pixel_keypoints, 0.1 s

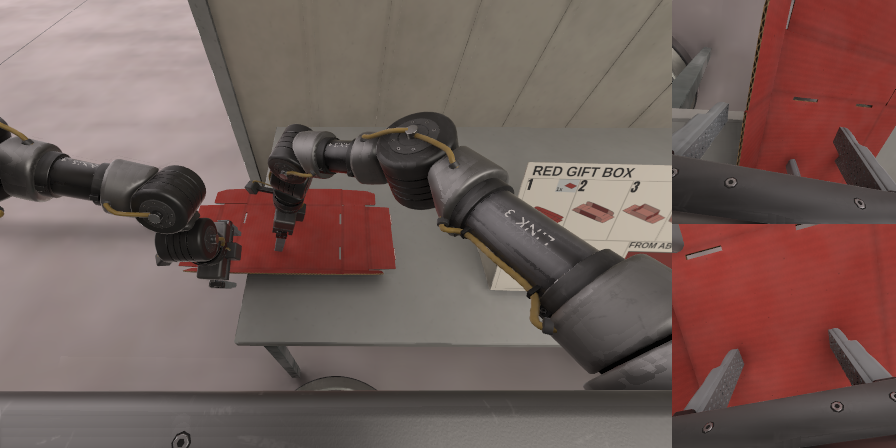R -143 19 757, -26 55 79, 1 -82 57, 89. L -240 80 671, 1 26 97, 1 -97 26, 110. Base. Head 0 55. Camera 1447, 0 -58 -82

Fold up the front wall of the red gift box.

R451472509443535515447492500 L375524498400499499394582498 B500500500
